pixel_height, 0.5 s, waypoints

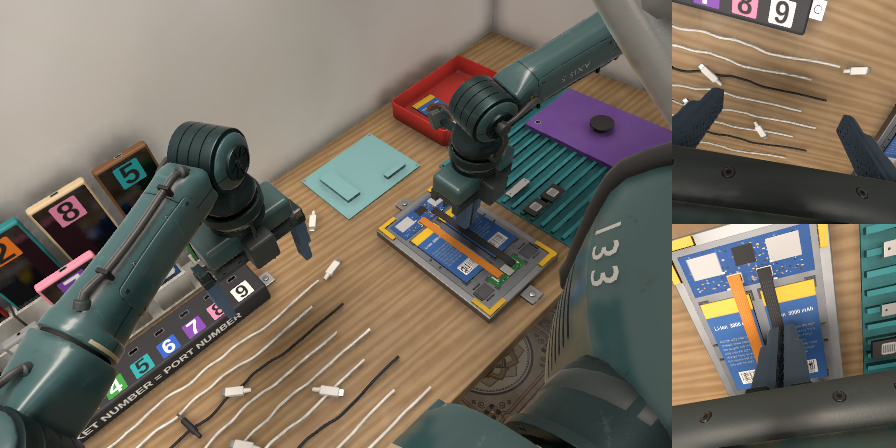R 96 613 506, -6 100 6, 76 1 65, 3. L -175 526 369, 0 100 0, 77 0 64, 110. Base. Camera 655, -12 76 64, 99 16 0

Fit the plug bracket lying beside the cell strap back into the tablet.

R489159037514500511554 L265277128 B500500500
